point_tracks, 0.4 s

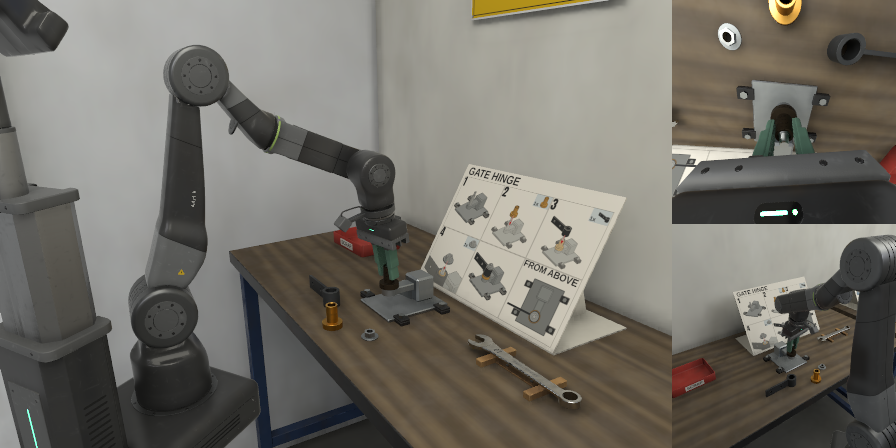R 111 100 1123, 18 91 38, -60 -20 78, 23. Base. Camera 507, -5 -96 -29
0: (378.6, 218.6, 1.078)
1: (394.2, 272.9, 1.106)
2: (380.4, 267.4, 1.140)
base: (0.000, 0.000, 0.000)

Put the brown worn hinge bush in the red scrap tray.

0: (378.5, 206.0, 1.070)
1: (390.2, 259.6, 1.108)
2: (383.9, 257.1, 1.123)
